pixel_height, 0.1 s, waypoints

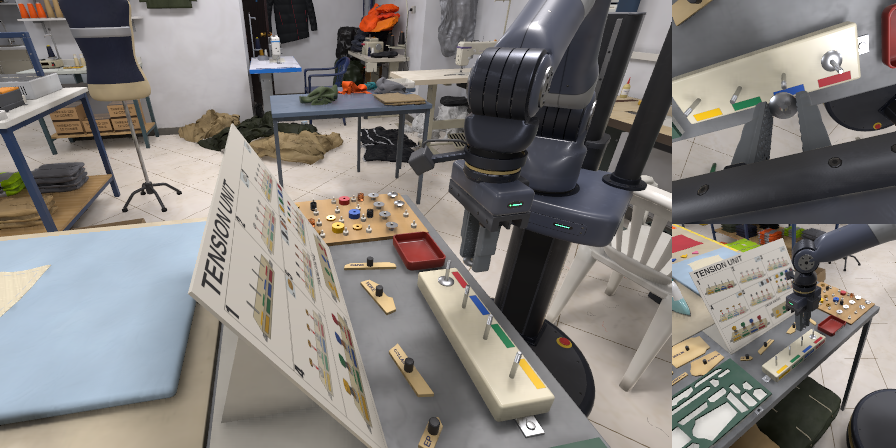R 185 294 420, 1 100 1, -18 0 98, 25. Base. Camera 419, -1 50 87, 100 2 0

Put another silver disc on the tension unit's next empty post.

R471269099500500500494 B500500500
